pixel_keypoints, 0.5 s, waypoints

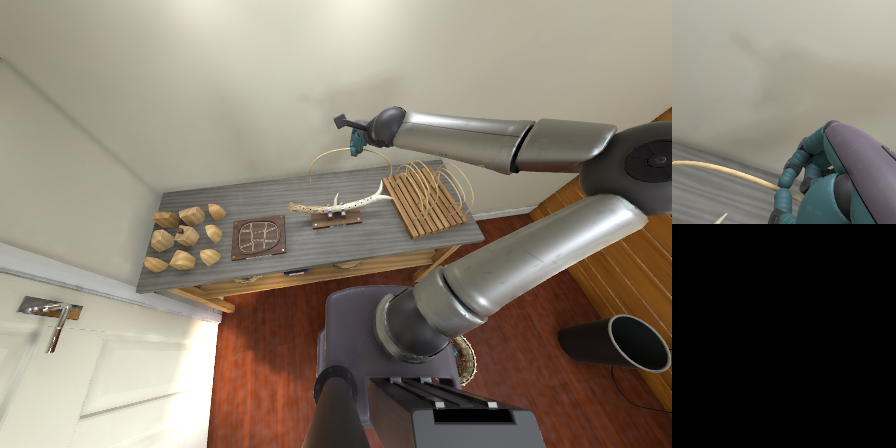R 50 -232 698, -26 38 89, 1 -92 39, 0, tips 17 37 106, 19 52 109, 6 44 67, -10 41 60, -21 40 55. Base. Head 0 60. Camera 864, 0 -50 -87

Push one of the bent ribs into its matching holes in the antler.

R510384588499428572498416575t500503499i500497499m500500500r500500500l501500499 B500500500
